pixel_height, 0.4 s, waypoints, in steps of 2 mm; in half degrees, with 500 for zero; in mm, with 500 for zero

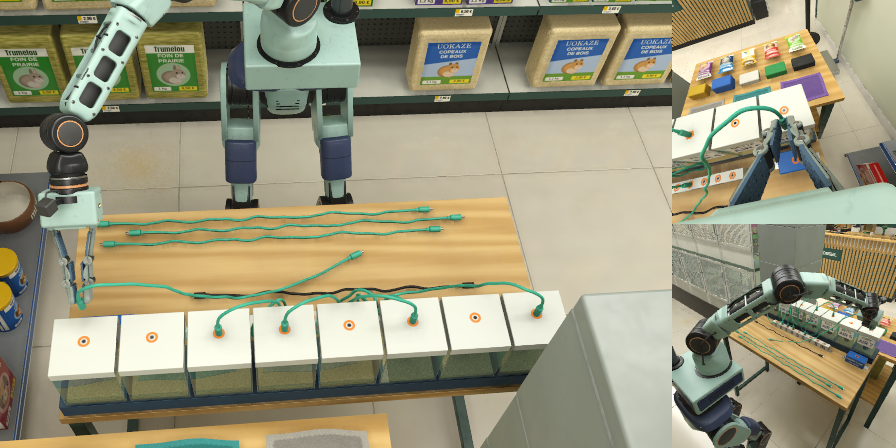R -381 1229 676, 7 71 -70, -99 1 -10, 12. Camera 2280, 5 82 56, 100 -6 0

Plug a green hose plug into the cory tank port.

R077318522499501500488
